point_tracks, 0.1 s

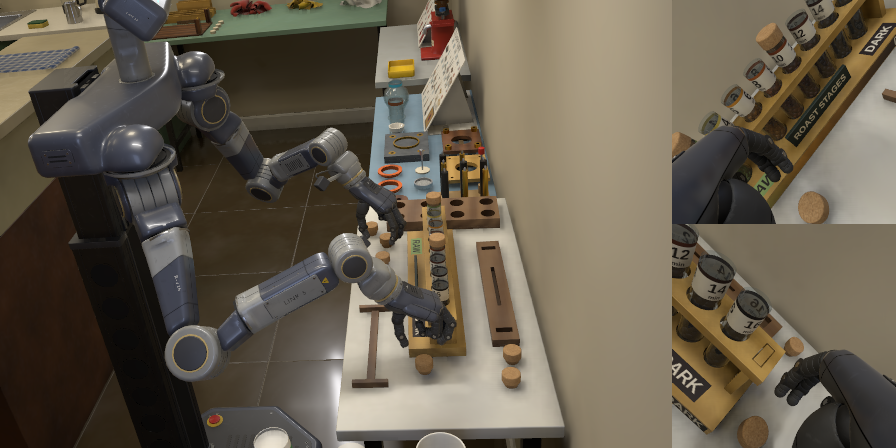R 158 210 1306, 12 86 50, 99 -15 3, 50, tips 15 14 125, 24 79 125, 6 80 126, -10 40 65, -21 39 59. L 101 27 1635, 11 86 50, -90 -13 41, 50, tips 15 -14 124, 24 -80 126, 6 -79 125, -10 -40 66, -21 -39 59. Base. Camera 929, -11 -86 -50
0: (417.3, 283.7, 1.246)
1: (402.3, 339.8, 1.306)
2: (439.8, 333.9, 1.307)
3: (0.015, 0.014, 0.125)
4: (0.024, 0.079, 0.125)
5: (0.006, 0.080, 0.126)
6: (-0.010, 0.040, 0.065)
7: (-0.021, 0.039, 0.059)
10: (374.5, 188.8, 1.575)
11: (364.7, 232.7, 1.649)
12: (393.0, 236.8, 1.620)
13: (0.015, -0.014, 0.124)
14: (0.024, -0.080, 0.126)
15: (0.006, -0.079, 0.125)
16: (-0.010, -0.040, 0.066)
17: (-0.021, -0.039, 0.059)
base: (0.000, 0.000, 0.000)

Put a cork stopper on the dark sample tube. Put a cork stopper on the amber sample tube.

0: (417.6, 285.3, 1.248)
1: (402.5, 341.1, 1.308)
2: (440.3, 335.3, 1.309)
3: (0.015, 0.015, 0.125)
10: (374.8, 189.6, 1.576)
11: (364.7, 233.5, 1.651)
12: (393.2, 237.7, 1.622)
15: (0.006, -0.080, 0.125)
